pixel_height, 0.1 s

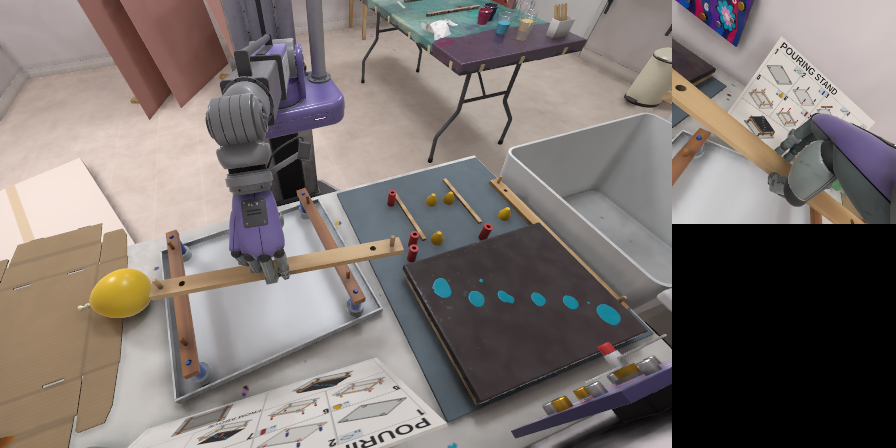R -108 439 283, 0 100 0, 18 0 -98, 23, tips 15 27 122, 24 64 123, 6 64 123, -8 29 75, -16 30 66. Base. Camera 639, -2 76 64, 100 3 0

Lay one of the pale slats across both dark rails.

R268282169500482500485t502521493i499490497m500489496r500500498l501500501 B500500500
